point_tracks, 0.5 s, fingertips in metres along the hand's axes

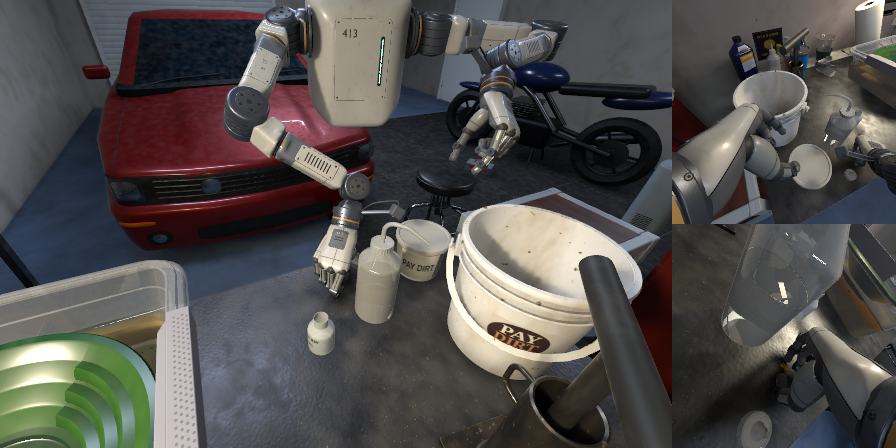R 10 140 668, -3 83 56, -35 51 -78, 10, tips 17 29 106, 17 65 108, 6 43 74, -10 41 66, -22 39 60. L 254 -122 587, -51 79 34, -33 -55 77, 31, tips 15 -15 125, 15 -79 126, 6 -44 74, -10 -40 66, -22 -39 60. Camera 497, 2 -82 -58
0: (341.6, 243.5, 0.601)
1: (341.6, 282.0, 0.679)
2: (336.9, 291.2, 0.656)
3 thumb: (0.017, 0.029, 0.106)
4 index: (0.017, 0.065, 0.108)
5 middle: (0.006, 0.043, 0.074)
6 ring: (-0.010, 0.041, 0.066)
7 little: (-0.022, 0.039, 0.060)
10: (509.3, 103.1, 0.545)
11: (457.1, 155.1, 0.606)
12: (474.5, 165.4, 0.567)
13 thumb: (0.015, -0.015, 0.125)
14 index: (0.015, -0.079, 0.126)
15 middle: (0.006, -0.044, 0.074)
16 ring: (-0.010, -0.040, 0.066)
17 little: (-0.022, -0.039, 0.060)

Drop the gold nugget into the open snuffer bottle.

0: (341.3, 244.8, 0.603)
1: (340.8, 284.2, 0.678)
2: (337.3, 291.1, 0.660)
3 thumb: (0.018, 0.034, 0.106)
4 index: (0.019, 0.060, 0.108)
7 little: (-0.021, 0.040, 0.059)
10: (509.4, 103.1, 0.545)
11: (457.2, 155.2, 0.606)
12: (474.6, 165.5, 0.567)
14 index: (0.015, -0.078, 0.126)
16 ring: (-0.010, -0.041, 0.065)
